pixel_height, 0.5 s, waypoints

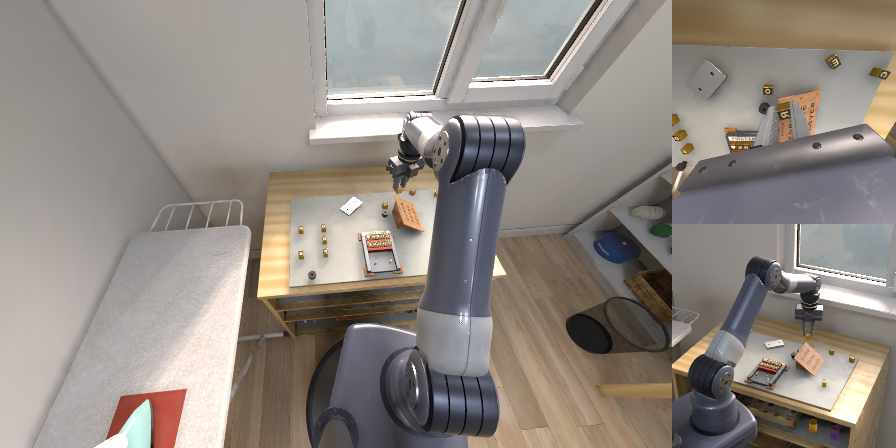R 220 597 581, 0 100 1, 91 0 40, 19. Base. Head 15 55. Camera 724, 0 82 57, 100 0 0

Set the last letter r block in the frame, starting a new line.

R386218103499624500491 B500500500
